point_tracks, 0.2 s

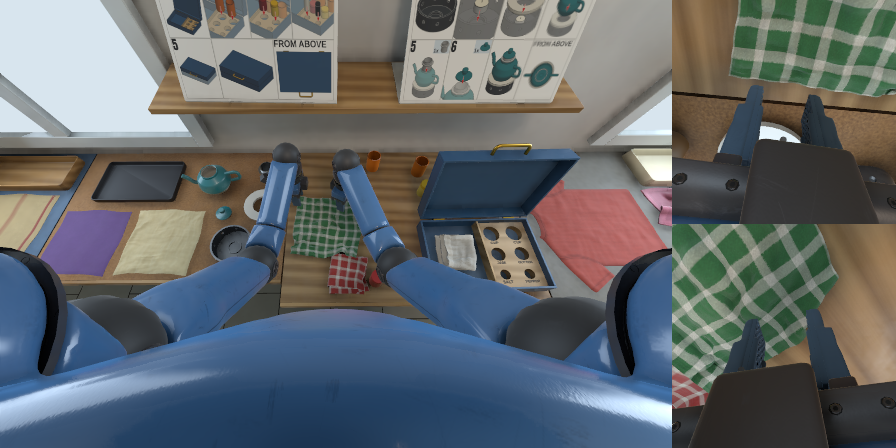R 28 -76 882, 0 43 90, 48 -79 38, 38. L -140 -96 892, 0 44 90, -9 90 -43, 36. Base. Head 0 63. Camera 847, 0 -45 -89
0: (343.8, 182.9, 0.774)
1: (338.9, 208.2, 0.871)
2: (346.4, 196.1, 0.893)
10: (291.7, 177.1, 0.784)
11: (295.8, 203.4, 0.880)
12: (298.2, 190.6, 0.904)
base: (0.000, 0.000, 0.000)
head: (0.002, 1.099)

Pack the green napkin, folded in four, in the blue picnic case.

0: (343.2, 178.8, 0.782)
1: (339.5, 204.5, 0.878)
2: (344.6, 192.7, 0.901)
10: (292.7, 173.2, 0.792)
11: (296.7, 199.3, 0.888)
12: (298.9, 187.4, 0.911)
